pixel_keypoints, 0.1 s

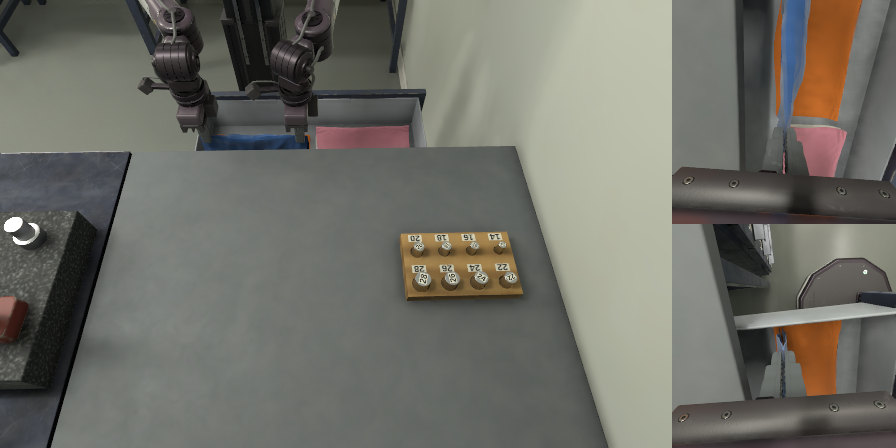R -302 -205 954, -1 49 87, -1 -87 49, 2. L -84 -207 958, 0 49 87, -1 -87 49, 2. Base. Camera 1626, 1 -49 -87

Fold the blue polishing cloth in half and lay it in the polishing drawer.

R358309516372370517373362513 L460308516464362512464369516 B500500500
